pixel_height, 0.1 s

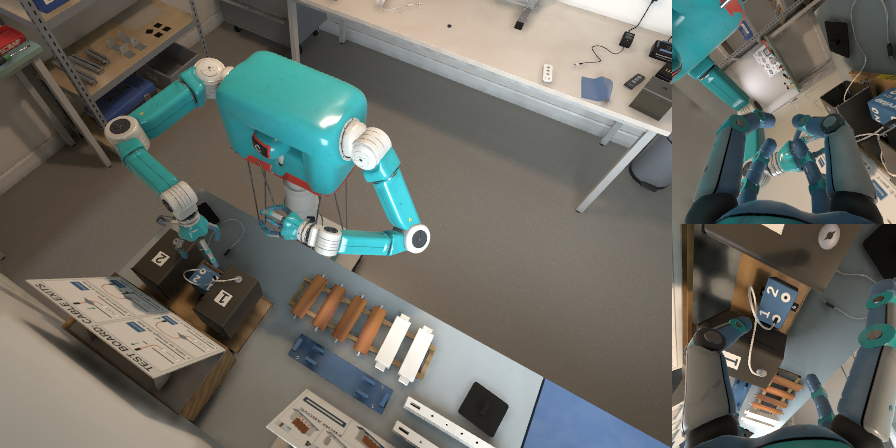R -383 1088 593, 3 99 -10, 79 4 61, 86, tips 0 -53 124, 96 0 108, 0 47 124, -96 0 109. L -194 1053 676, -88 13 46, 20 97 11, 29, tips 0 21 123, 22 0 123, 0 -21 123, -22 0 123. Base. Camera 1337, 1 85 53, 100 -2 0

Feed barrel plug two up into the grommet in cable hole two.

R204244240497517497483t500508500i500500500m500488492r500500499 L265215285500500500501t500500500i500500500m500499500r499500500
